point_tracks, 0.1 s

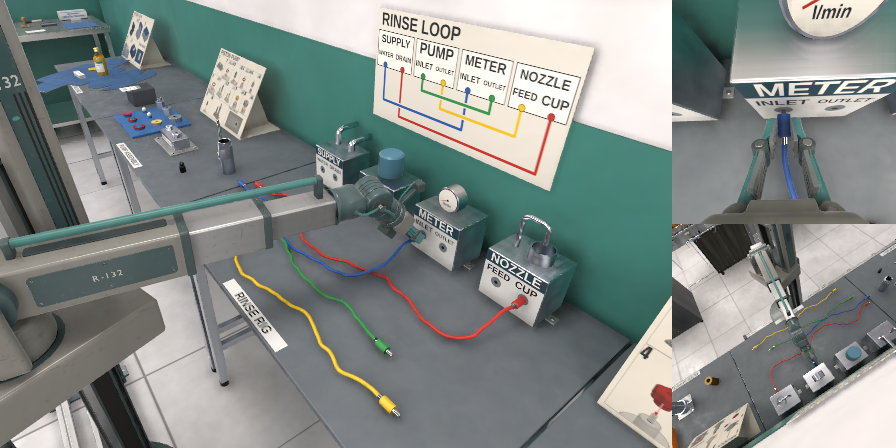R 202 28 1126, 54 39 75, 59 46 -66, 16. Base. Camera 726, 0 -83 -56
0: (393.1, 215.3, 1.037)
1: (408.6, 230.7, 1.138)
2: (418.7, 237.3, 1.114)
base: (0.000, 0.000, 0.000)

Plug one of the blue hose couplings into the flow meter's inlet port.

0: (394.9, 214.7, 1.039)
1: (412.6, 231.4, 1.136)
2: (418.2, 235.2, 1.122)
